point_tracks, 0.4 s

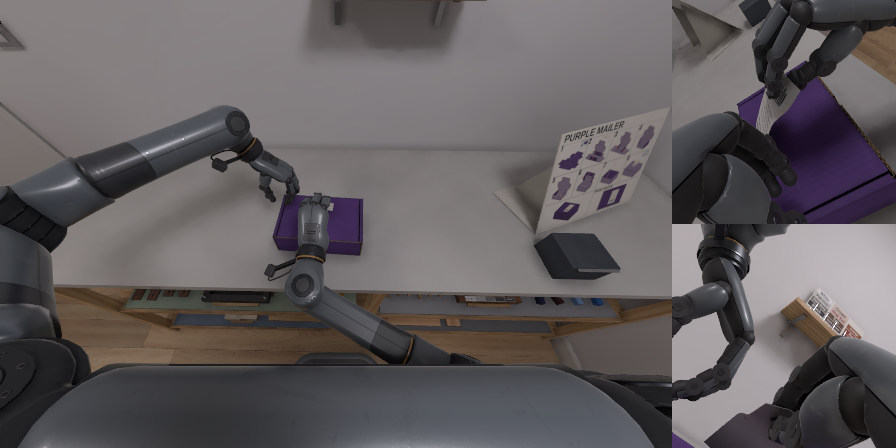R -54 -45 581, 11 -41 91, 4 -91 -42, 0, tips 17 42 123, 24 55 124, 6 54 124, -13 54 120. L -158 -72 630, -11 64 76, -99 -5 -10, 22, tips 17 -28 124, 25 -66 124, 6 -67 125, -14 -67 121. Base. Head 0 55. Camera 1407, 0 -57 -82
0: (303.5, 225.0, 0.473)
1: (314.3, 209.3, 0.586)
2: (314.3, 202.0, 0.577)
3: (0.017, 0.042, 0.123)
4: (0.024, 0.055, 0.124)
5: (0.006, 0.054, 0.124)
6: (-0.013, 0.054, 0.120)
10: (274.9, 161.0, 0.539)
11: (271.3, 196.8, 0.628)
12: (286.6, 197.7, 0.632)
13: (0.017, -0.028, 0.124)
14: (0.025, -0.066, 0.124)
15: (0.006, -0.067, 0.125)
16: (-0.014, -0.067, 0.121)
base: (0.000, 0.000, 0.000)
head: (0.000, 0.959)

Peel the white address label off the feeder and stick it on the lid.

0: (304.2, 234.7, 0.494)
1: (314.5, 217.6, 0.607)
2: (314.5, 210.8, 0.598)
3: (0.018, 0.049, 0.121)
4: (0.024, 0.050, 0.123)
5: (0.006, 0.051, 0.123)
10: (275.1, 161.3, 0.538)
11: (271.4, 197.1, 0.628)
12: (286.9, 198.0, 0.632)
13: (0.017, -0.027, 0.124)
14: (0.026, -0.066, 0.125)
15: (0.006, -0.066, 0.124)
16: (-0.014, -0.067, 0.120)
base: (0.000, 0.000, 0.001)
head: (-0.002, 0.959)
